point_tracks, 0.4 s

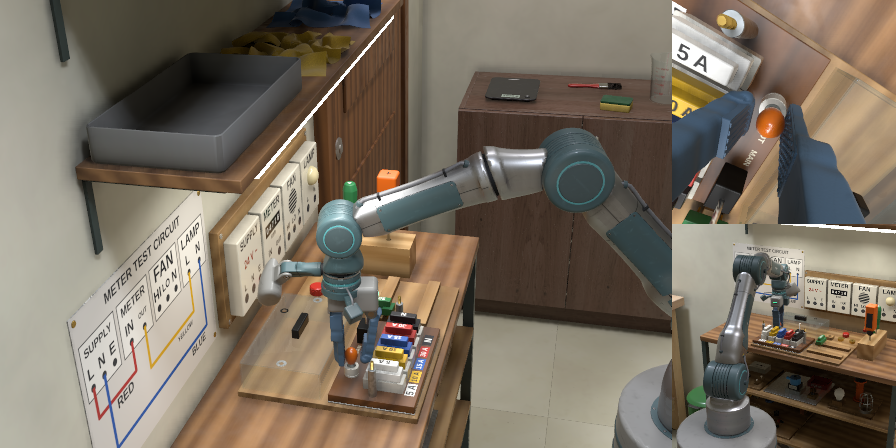R 15 228 1566, 4 89 46, -100 1 6, 26. Base. Camera 984, -4 -89 -45
0: (341.5, 295.7, 1.511)
1: (357.3, 354.6, 1.565)
2: (330.5, 354.7, 1.567)
base: (0.000, 0.000, 0.000)

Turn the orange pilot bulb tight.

0: (341.5, 296.3, 1.503)
1: (355.3, 351.4, 1.568)
2: (331.9, 359.7, 1.549)
